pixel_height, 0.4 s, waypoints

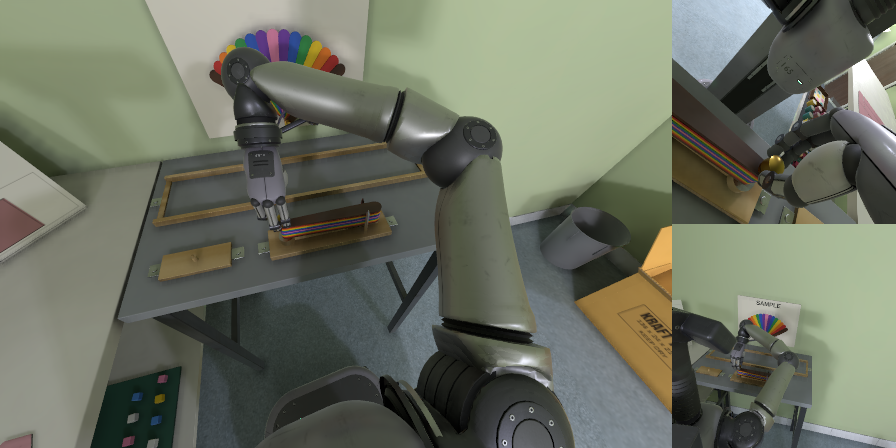R -90 311 256, 0 100 0, 13 0 -99, 12, tips 13 28 104, 19 52 105, 5 51 105, -8 34 52. Base. Camera 390, 0 79 61, 100 0 0

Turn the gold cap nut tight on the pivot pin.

R282216078501606500488t500508498i500496499m500496498r500500497
